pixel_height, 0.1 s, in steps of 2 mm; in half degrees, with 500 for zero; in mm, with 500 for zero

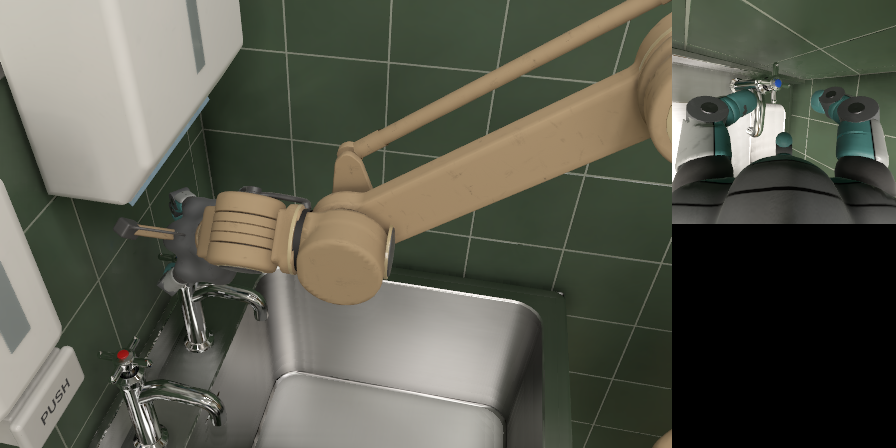R -185 582 643, -43 64 64, 54 -39 75, 63, tips 0 -42 120, 36 21 119, -36 21 119. Camera 1736, 0 65 76, 100 1 0

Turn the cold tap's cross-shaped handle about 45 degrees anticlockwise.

R189242571500500500501t500500500i500500500m500500500
